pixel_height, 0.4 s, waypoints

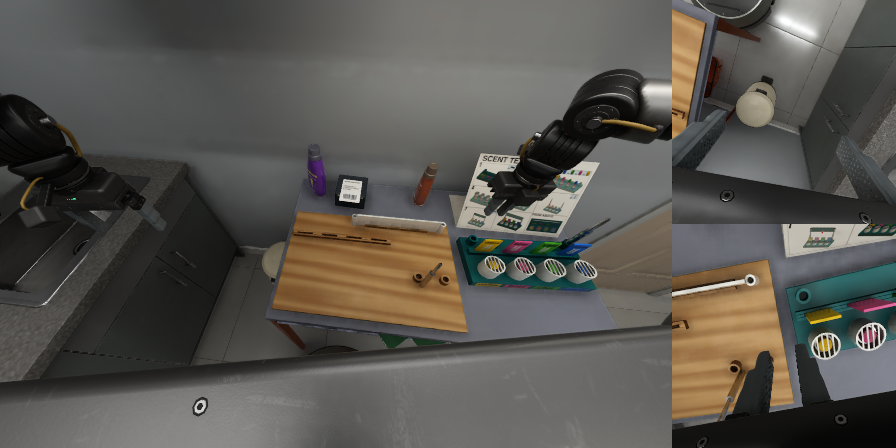R 423 466 370, 1 100 5, 100 -1 -6, 23. L -421 375 261, 0 100 0, -100 0 -3, 110. Base. Camera 712, 0 82 57, 100 0 0

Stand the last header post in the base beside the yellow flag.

R459247227496500501500 L129224337 B500500500
